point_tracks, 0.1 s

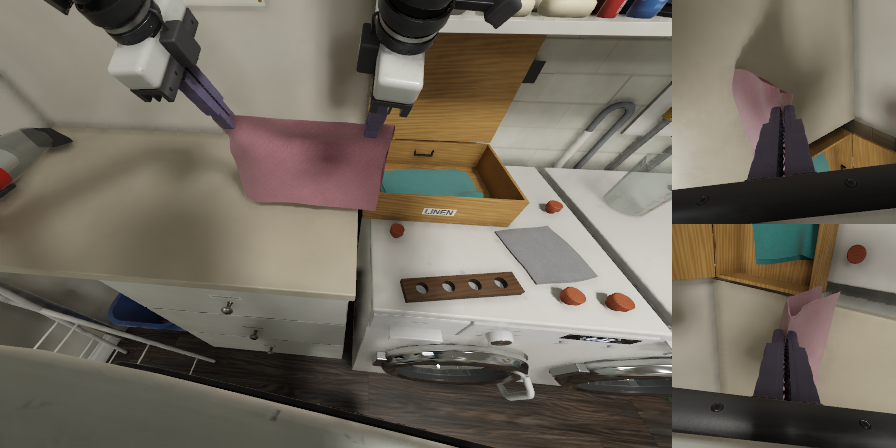R 64 -171 398, -5 19 98, -12 97 -20, 3. L -205 -197 421, 15 22 96, 13 -97 20, 3. Base. Camera 481, 0 -65 -76
0: (391.2, 68.2, 0.280)
1: (371.6, 121.2, 0.400)
2: (370.5, 132.6, 0.396)
10: (170.9, 59.5, 0.305)
11: (227.3, 112.9, 0.423)
12: (224.5, 123.7, 0.418)
base: (0.000, 0.000, 0.000)

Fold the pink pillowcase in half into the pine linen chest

0: (427.9, 66.7, 0.277)
1: (398.8, 115.3, 0.398)
2: (397.6, 129.0, 0.394)
10: (200.0, 58.2, 0.302)
11: (251.8, 107.5, 0.420)
12: (249.4, 120.3, 0.416)
